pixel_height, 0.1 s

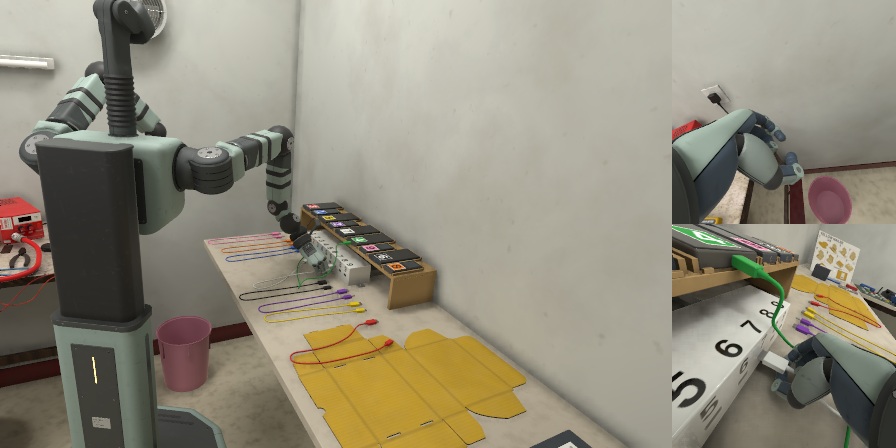R 17 638 1316, 46 87 20, 41 -1 -91, 0, tips 13 35 90, 16 42 91, 5 38 53, -8 36 47. L -608 446 1641, 31 87 39, 78 0 -63, 11, tips 15 -23 90, 14 -56 91, 6 -36 62, -8 -34 55. Base. Camera 647, 3 33 94, 100 -8 0

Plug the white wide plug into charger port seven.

R326272006500500500500t503508496i501491494m500499501r500500500 L168178201500500500501t500501500i500501500m500500500r500500500 B500500500
